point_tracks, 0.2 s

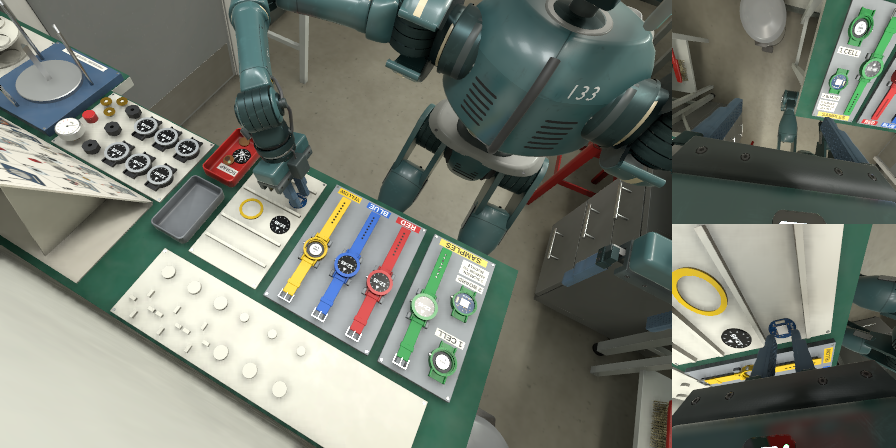R -75 -57 707, 21 58 78, 48 -76 44, 22. L 387 106 486, -9 46 88, -85 -49 17, 110. Base. Camera 622, 9 -46 -88
0: (278.1, 150.7, 0.613)
1: (292.8, 202.5, 0.698)
2: (303.6, 187.6, 0.716)
10: (699.7, 269.0, 0.380)
11: (567.4, 274.7, 0.497)
12: (659.9, 323.9, 0.475)
base: (0.000, 0.000, 0.000)

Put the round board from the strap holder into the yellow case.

0: (278.3, 153.2, 0.619)
1: (293.0, 204.0, 0.704)
2: (303.4, 189.7, 0.722)
10: (699.6, 268.9, 0.380)
11: (567.3, 274.7, 0.497)
12: (659.8, 323.8, 0.475)
